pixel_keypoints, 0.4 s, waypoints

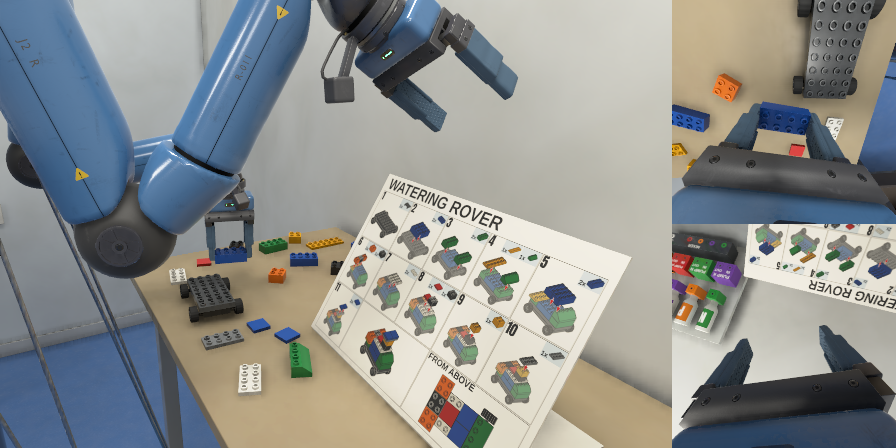R 144 -136 539, 77 51 37, -51 16 85, 94. L -217 57 1000, -4 95 32, -96 6 -28, 62. Base. Camera 449, 3 -95 -32

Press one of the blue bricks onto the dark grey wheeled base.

R549209500 L377468443364553464397559425 B500500500
